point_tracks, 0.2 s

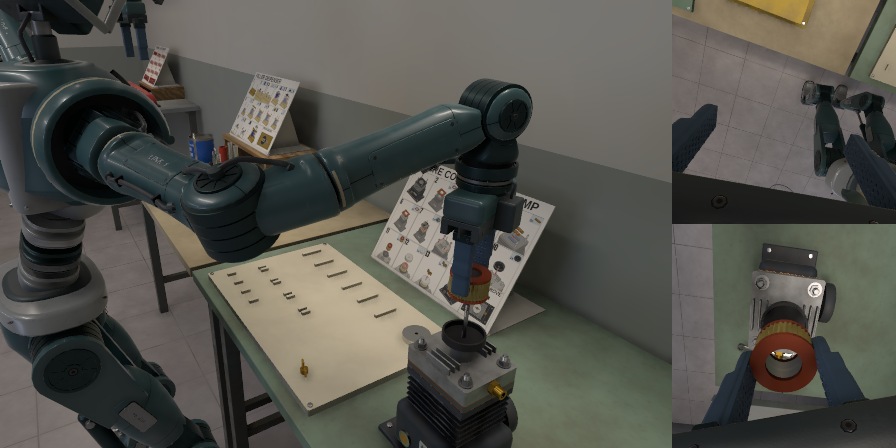R 170 66 606, -1 92 40, 62 -31 72, 48. L -516 -440 1236, 0 92 40, 60 32 -73, 110. Base. Camera 605, 0 -92 -40
0: (482.2, 185.6, 0.558)
1: (458.0, 286.1, 0.581)
2: (480.1, 265.3, 0.631)
10: (127.5, 1.5, 1.188)
11: (143.4, 54.3, 1.189)
12: (128.3, 51.2, 1.284)
base: (0.000, 0.000, 0.000)

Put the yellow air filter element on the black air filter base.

0: (481.3, 191.4, 0.561)
1: (458.3, 291.0, 0.585)
2: (479.4, 270.8, 0.632)
10: (127.5, 1.5, 1.188)
11: (143.4, 54.2, 1.189)
12: (128.3, 51.1, 1.284)
